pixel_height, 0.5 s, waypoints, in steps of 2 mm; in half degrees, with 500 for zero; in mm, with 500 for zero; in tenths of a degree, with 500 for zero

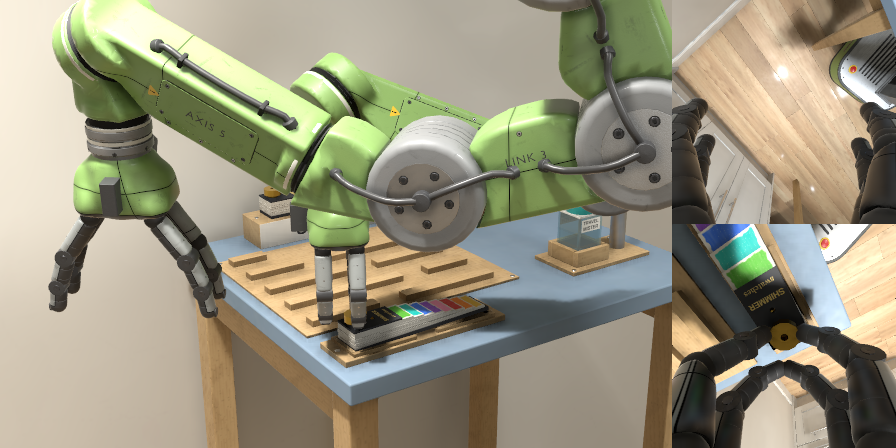R -7 478 1030, 1 100 0, 3 0 -100, 18, tips 18 -17 145, 18 18 146, -18 4 145, -18 -5 145. L -204 381 877, -1 100 8, 99 2 -11, 126, tips 18 74 147, 18 -74 147, -18 -74 147, -18 74 147. Base. Camera 1368, -1 34 94, 100 3 0

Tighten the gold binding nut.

R339309445500534501485t500524488i500464481m500467477r500533477 L137292494500500500500
